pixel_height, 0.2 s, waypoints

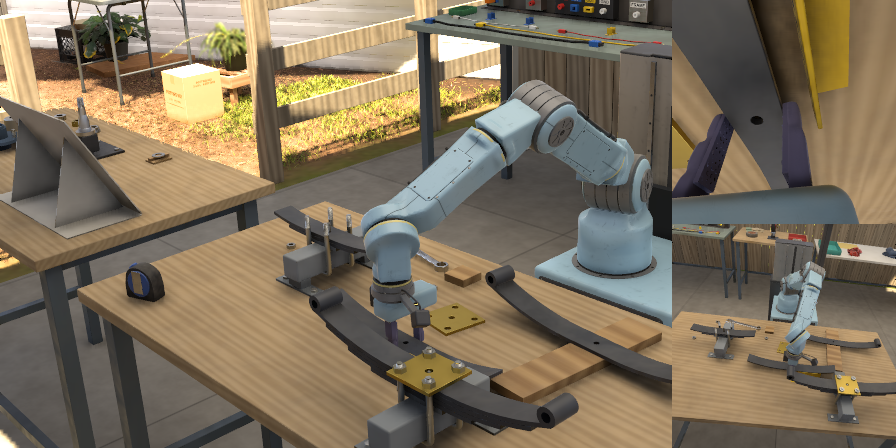R 42 799 1450, 0 100 -1, -80 -1 -60, 44. Camera 824, -3 37 93, 100 7 0

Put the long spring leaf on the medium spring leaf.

R394330048500500500490
